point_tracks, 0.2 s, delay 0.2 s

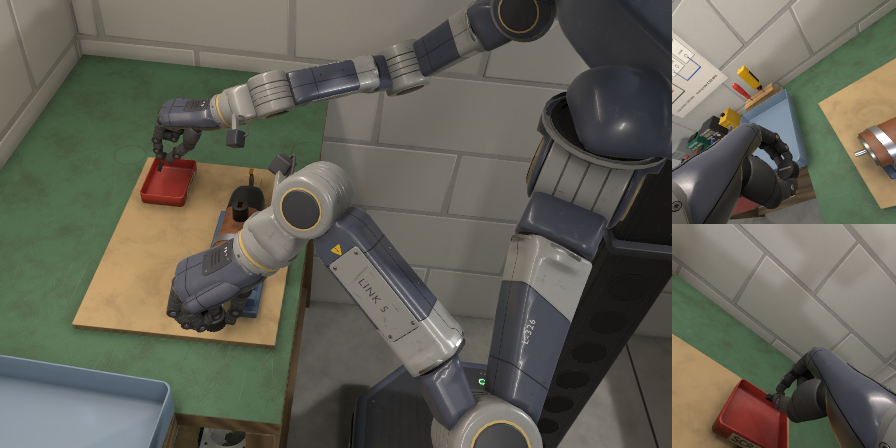R -308 -126 1151, -48 60 64, -87 -40 -29, 0, tips 16 38 124, 17 54 125, 6 45 63, -10 43 56, -22 42 51. L -151 113 786, -7 71 70, 99 -1 12, 21, tips 15 -27 124, 24 -64 125, 6 -63 125, -10 -43 56, -22 -42 51. Base. Camera 1685, 8 -71 -70
0: (186.7, 105.2, 1.075)
1: (169.5, 155.3, 1.154)
2: (159.0, 150.6, 1.148)
3: (0.016, 0.038, 0.124)
4: (0.017, 0.054, 0.125)
5: (0.006, 0.045, 0.063)
6: (-0.010, 0.043, 0.056)
7: (-0.022, 0.042, 0.051)
10: (205.5, 248.3, 0.702)
11: (229.1, 314.7, 0.788)
12: (195.0, 315.6, 0.784)
13: (0.015, -0.027, 0.124)
14: (0.024, -0.064, 0.125)
15: (0.006, -0.063, 0.125)
16: (-0.010, -0.043, 0.056)
17: (-0.022, -0.042, 0.051)
base: (0.000, 0.000, 0.000)

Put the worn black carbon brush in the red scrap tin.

0: (187.1, 106.9, 1.076)
1: (169.5, 156.6, 1.155)
2: (159.0, 151.9, 1.149)
3: (0.017, 0.051, 0.120)
4: (0.018, 0.043, 0.121)
10: (205.4, 248.3, 0.702)
11: (222.8, 314.8, 0.788)
12: (201.1, 315.4, 0.785)
13: (0.017, -0.047, 0.118)
14: (0.022, -0.055, 0.122)
15: (0.006, -0.054, 0.122)
16: (-0.010, -0.043, 0.055)
17: (-0.021, -0.041, 0.051)
